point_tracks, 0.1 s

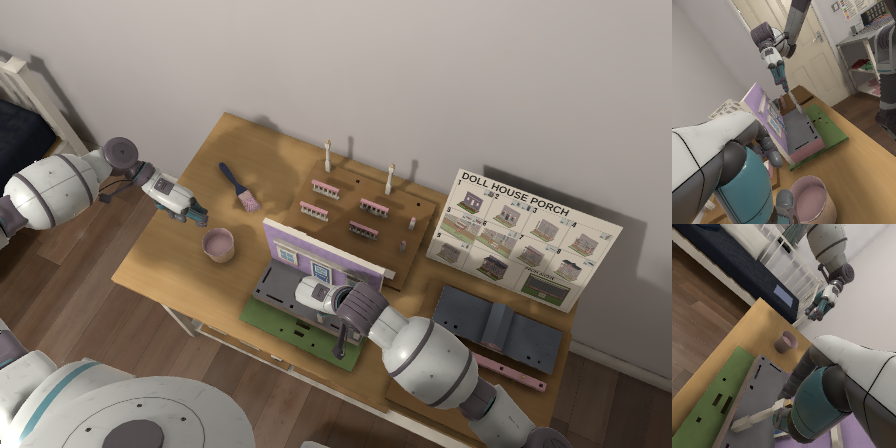R -39 189 1292, 8 26 96, -85 -48 20, 0, tips 22 44 153, 24 72 155, 9 56 78. L -379 -5 1420, 24 52 82, -90 -21 40, 19, tips 24 -30 133, 26 -86 135, 9 -54 93. Base. Camera 1441, 0 -45 -89
0: (312.9, 294.6, 1.177)
1: (322.2, 303.4, 1.290)
2: (315.1, 299.1, 1.294)
3: (0.022, 0.044, 0.153)
4: (0.024, 0.072, 0.155)
5: (0.009, 0.056, 0.078)
10: (170.0, 195.7, 1.322)
11: (186.5, 219.5, 1.428)
12: (198.2, 222.5, 1.413)
13: (0.024, -0.030, 0.133)
14: (0.026, -0.086, 0.135)
15: (0.009, -0.054, 0.093)
base: (0.000, 0.000, 0.000)

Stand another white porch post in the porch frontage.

0: (313.0, 295.1, 1.180)
1: (322.6, 303.9, 1.293)
2: (315.4, 299.5, 1.297)
3: (0.022, 0.043, 0.153)
4: (0.024, 0.073, 0.155)
5: (0.009, 0.056, 0.079)
10: (170.1, 195.7, 1.323)
11: (186.6, 219.5, 1.429)
12: (198.3, 222.5, 1.413)
14: (0.025, -0.086, 0.135)
